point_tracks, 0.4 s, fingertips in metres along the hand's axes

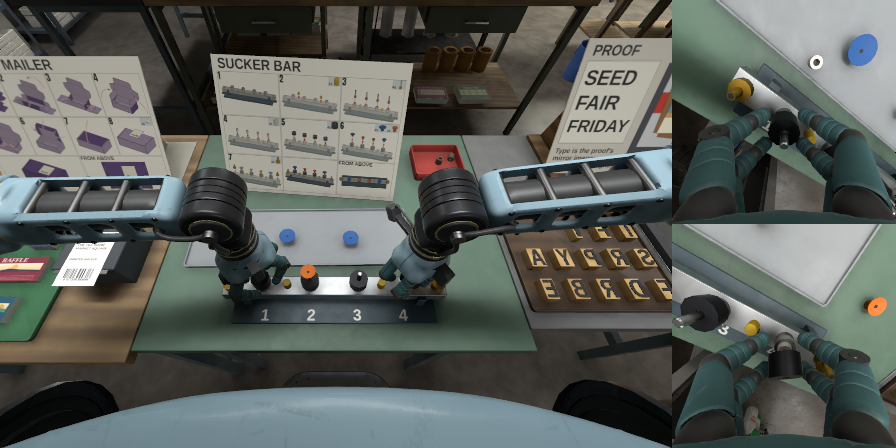R 131 100 503, 0 54 84, 87 -42 26, 28, tips 19 -22 131, 19 22 131, -19 21 131, -19 -21 131. L -138 99 503, 0 54 84, 79 -51 33, 28, tips 19 22 131, 19 -22 131, -19 -21 131, -19 22 131. Base. Head 0 57. Camera 562, 0 -54 -84
0: (425.4, 247.1, 0.402)
1: (396.7, 284.1, 0.496)
2: (417.8, 271.8, 0.509)
3 thumb: (0.019, -0.022, 0.131)
4 index: (0.019, 0.022, 0.131)
5 middle: (-0.019, 0.021, 0.131)
6 ring: (-0.019, -0.021, 0.131)
10: (240.1, 246.7, 0.402)
11: (270.6, 270.2, 0.511)
12: (247.4, 285.3, 0.495)
13 thumb: (0.019, 0.022, 0.131)
14 index: (0.019, -0.022, 0.131)
15 middle: (-0.019, -0.021, 0.131)
16 ring: (-0.019, 0.022, 0.131)
base: (0.000, 0.000, 0.000)
head: (-0.002, 1.000)

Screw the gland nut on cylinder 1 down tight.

0: (425.7, 247.0, 0.402)
1: (409.7, 288.0, 0.492)
2: (405.4, 268.1, 0.513)
3 thumb: (0.019, -0.016, 0.131)
4 index: (0.019, 0.016, 0.131)
5 middle: (-0.019, 0.015, 0.131)
6 ring: (-0.019, -0.016, 0.131)
10: (239.8, 246.5, 0.402)
11: (258.5, 268.9, 0.512)
12: (259.5, 286.4, 0.494)
13 thumb: (0.019, 0.014, 0.132)
14 index: (0.019, -0.015, 0.131)
15 middle: (-0.019, -0.015, 0.131)
16 ring: (-0.019, 0.015, 0.131)
head: (-0.004, 1.000)
